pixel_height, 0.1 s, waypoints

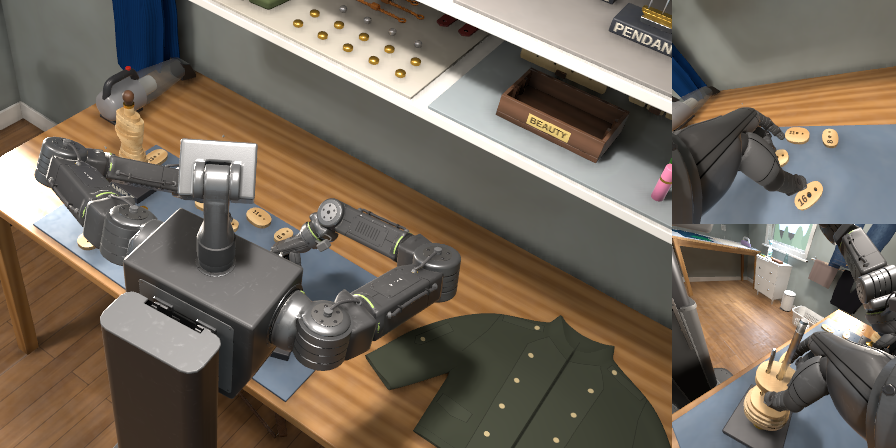R 27 1381 1222, -10 90 -41, -97 0 22, 26, tips 14 13 105, 12 65 105, 6 38 52, -8 36 47, -18 35 43. L -102 1428 1492, 44 90 -4, -11 1 -99, 38, tips 12 -5 104, 12 -74 105, 5 -36 62, -8 -34 56, -18 -32 50. Base. Camera 1596, 8 70 71, 99 -11 0

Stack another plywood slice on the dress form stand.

R277289177501500500485t501515497i502486497m500500500r500499500l500500500 L231207167500501500500t499501500i500500500m500500500r500500499l501499499 B500499501
